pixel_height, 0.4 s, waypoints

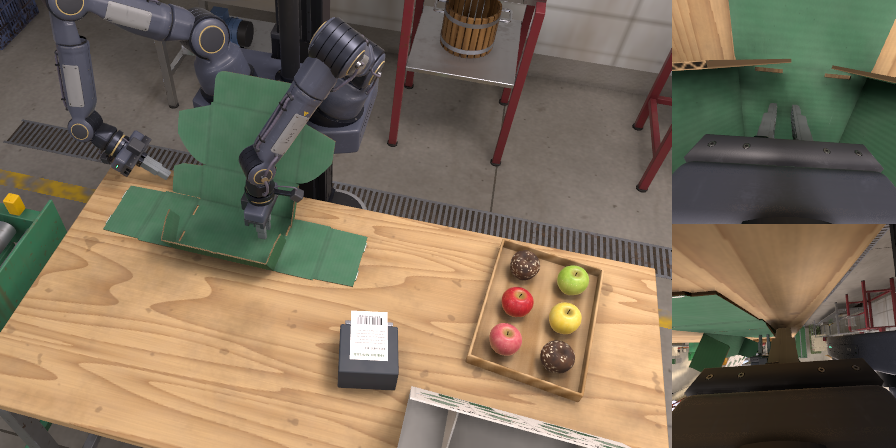R -415 1214 1166, 82 53 -22, 26 0 97, 0. L -149 1231 999, 0 100 0, -25 0 -97, 20. Base. Camera 1246, 2 77 64, 100 -2 0

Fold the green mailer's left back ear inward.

R177179030501500500501 L264231005500500500500 B500500500
